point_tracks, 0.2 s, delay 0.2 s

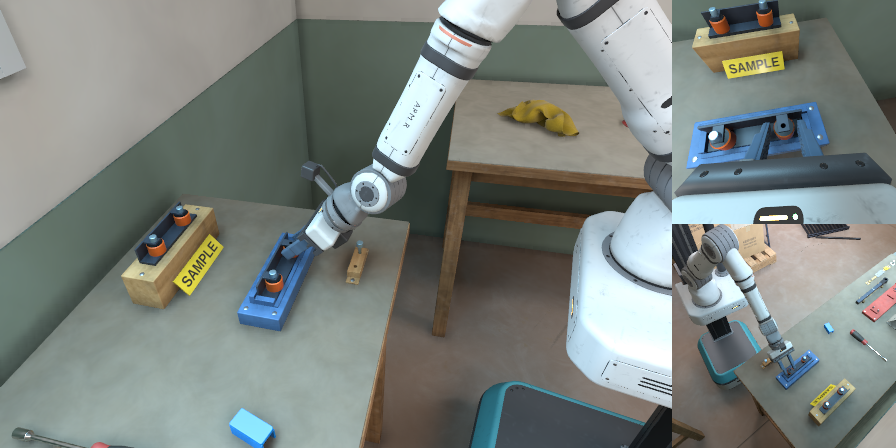R -77 38 844, -64 43 64, 35 -58 74, 37. Camera 599, -4 -79 -61
0: (334.8, 215.3, 0.767)
1: (287.2, 253.4, 0.823)
2: (299.9, 234.5, 0.865)

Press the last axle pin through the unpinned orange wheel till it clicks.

0: (367.8, 205.6, 0.749)
1: (317.5, 242.5, 0.811)
2: (329.4, 225.7, 0.848)
